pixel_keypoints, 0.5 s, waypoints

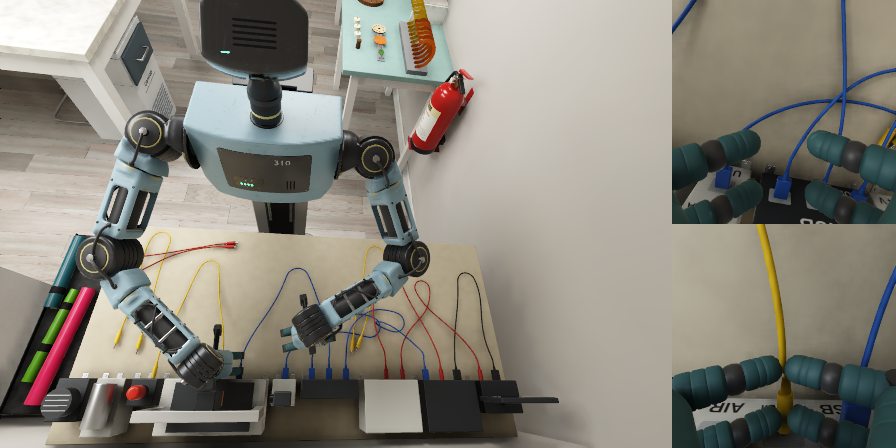R -310 384 840, -12 40 91, 99 2 12, 1, tips 19 -9 107, 19 8 107, -19 10 107, -19 -9 107. L -78 309 831, -13 45 89, 97 -14 21, 26, tips 19 21 109, 19 -21 109, -19 -21 109, -19 22 109. Base. Camera 984, 13 -45 -88

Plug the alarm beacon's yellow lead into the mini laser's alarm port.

R377707503381706502393706504t500494502i500506502m500505502r500495502 L473659500t500501500i500499500m500500500r500500500 B500500500
